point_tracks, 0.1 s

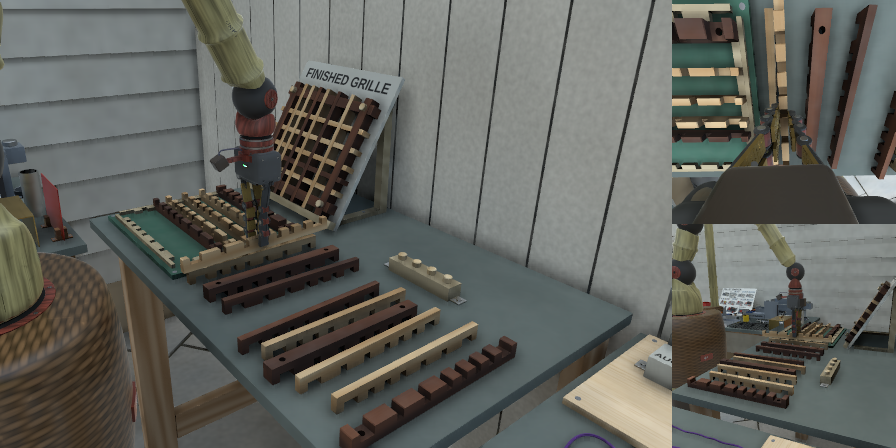R -154 23 1139, -2 92 38, 65 30 -70, 11. Base. Camera 1386, 2 -92 -39
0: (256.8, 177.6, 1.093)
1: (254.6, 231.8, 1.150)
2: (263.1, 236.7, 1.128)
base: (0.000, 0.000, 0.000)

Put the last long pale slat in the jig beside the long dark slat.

0: (235.9, 165.3, 1.111)
1: (236.0, 220.7, 1.162)
2: (243.2, 222.8, 1.151)
